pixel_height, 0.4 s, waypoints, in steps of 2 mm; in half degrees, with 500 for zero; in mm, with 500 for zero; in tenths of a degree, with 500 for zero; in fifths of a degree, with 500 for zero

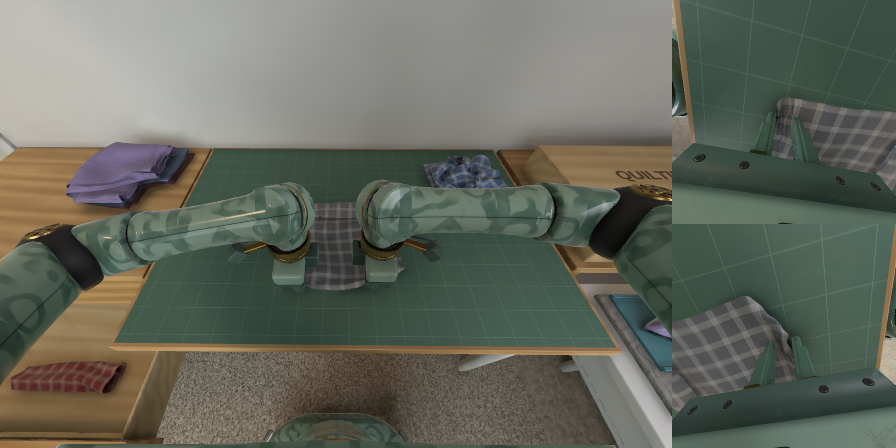R 73 469 232, 0 100 0, -1 0 -100, 22. L -75 469 228, 0 100 1, 0 -1 100, 23. Base. Head 0 52. Camera 1282, 0 78 62, 100 0 0

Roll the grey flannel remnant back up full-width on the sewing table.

R371277406500499500485 L298279405499500500486 B500500500 E500500
